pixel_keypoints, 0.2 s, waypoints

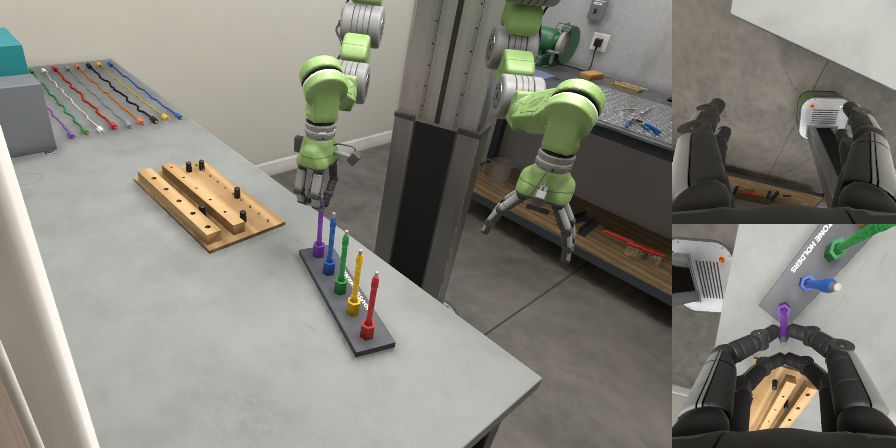R -43 -47 1028, -8 84 54, -43 46 -78, 6, tips 18 -11 146, 18 11 146, -18 6 143, -18 -5 143. L 361 26 924, -8 84 54, -86 -34 39, 126, tips 18 74 147, 18 -74 147, -18 -74 147, -18 74 147. Base. Camera 670, 8 -84 -54

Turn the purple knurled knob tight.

R483385505485460504474466505t500499500i500502501m500502500r500498500 L707434501651498500729538500 B500500500
